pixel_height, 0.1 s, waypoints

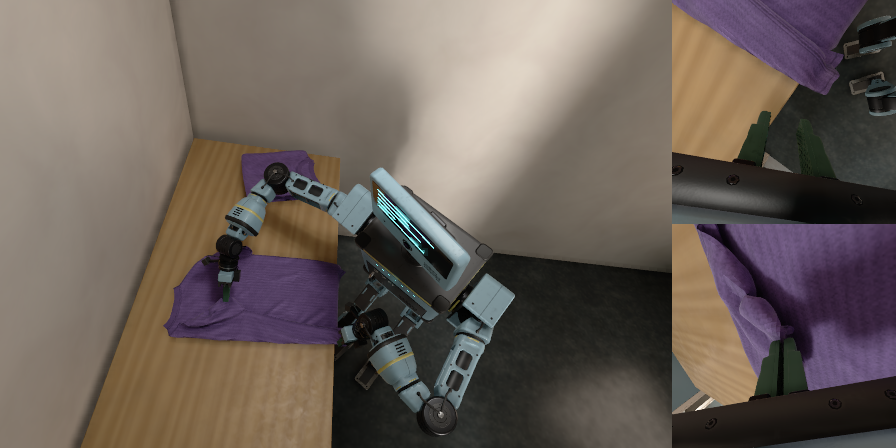R -195 1375 635, -1 82 -58, 2 58 82, 3. L 241 1313 470, -25 97 1, 92 24 31, 30. Base. Camera 1436, 13 80 59, 99 -16 0

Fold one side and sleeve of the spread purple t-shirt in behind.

R224294041500500500497 L344341123 B500500499
